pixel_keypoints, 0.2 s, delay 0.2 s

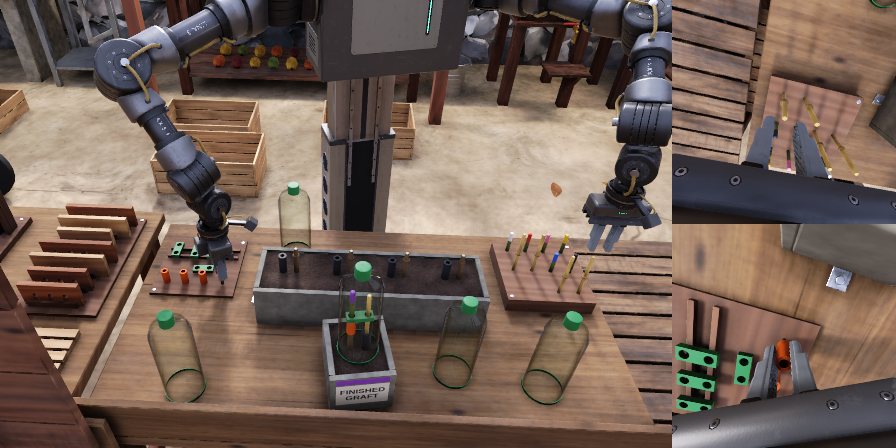R -273 113 1216, -2 78 63, 45 57 -69, 15. L 567 45 1099, -2 78 63, -100 -4 2, 23. Base. Camera 1689, 2 -77 -63

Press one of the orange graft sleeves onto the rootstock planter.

R385470452392529451393537458 L782463500 B500500500
